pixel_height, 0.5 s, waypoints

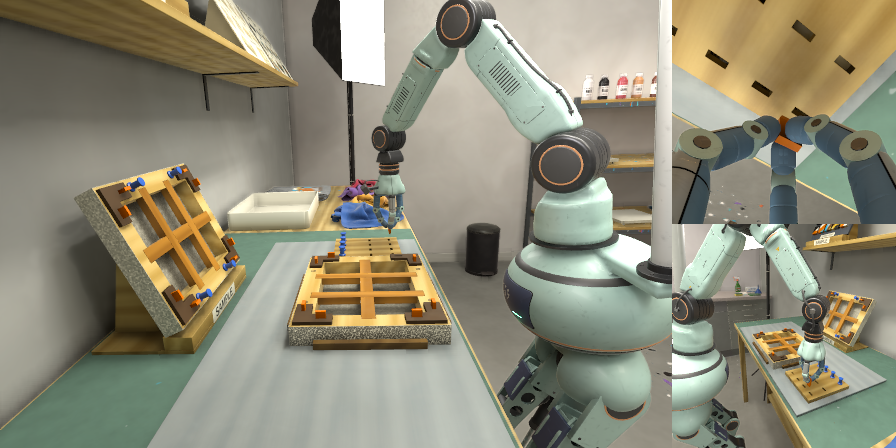R 148 313 1162, 0 100 0, -6 0 100, 5, tips 0 -12 147, 9 5 147, -9 5 147. Base. Camera 398, -1 26 97, 100 4 0

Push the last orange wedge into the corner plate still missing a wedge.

R392222110499431500495t500503499i493498497m507497496 B500500500
